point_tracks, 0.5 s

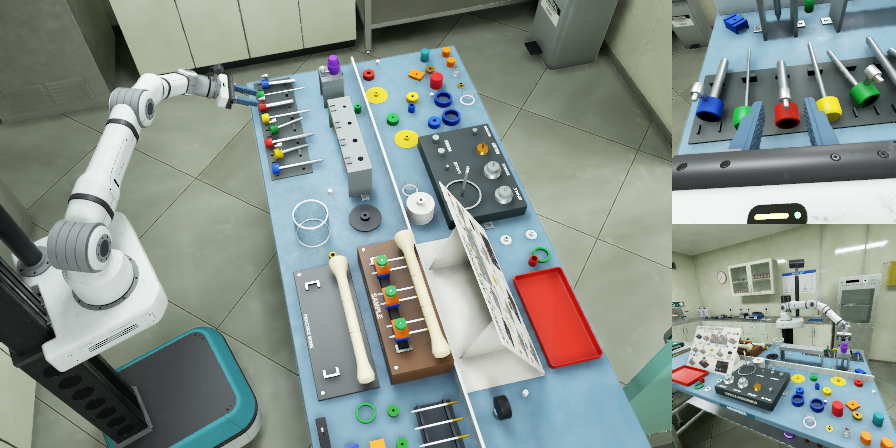R -271 -416 2005, 89 13 43, 16 80 -57, 41. Base. Camera 1466, -5 -56 -82
0: (216.9, 88.5, 1.954)
1: (251.8, 90.3, 2.023)
2: (253.4, 103.0, 1.988)
base: (0.000, 0.000, 0.000)

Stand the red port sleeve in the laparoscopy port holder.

0: (222.1, 95.2, 1.970)
1: (256.1, 95.8, 2.042)
2: (258.4, 108.5, 2.007)
